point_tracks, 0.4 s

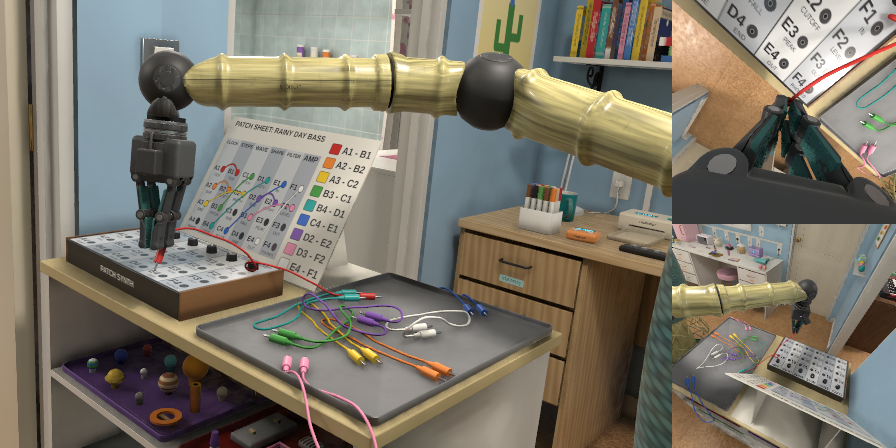R -268 19 1024, -11 99 11, 96 13 -26, 6. Base. Camera 1217, 8 -97 -23
0: (162.5, 155.6, 1.010)
1: (148.7, 234.3, 1.027)
2: (163.8, 236.6, 1.020)
base: (0.000, 0.000, 0.000)

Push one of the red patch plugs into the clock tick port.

0: (112.3, 150.2, 1.035)
1: (106.6, 221.8, 1.081)
2: (119.8, 222.2, 1.085)
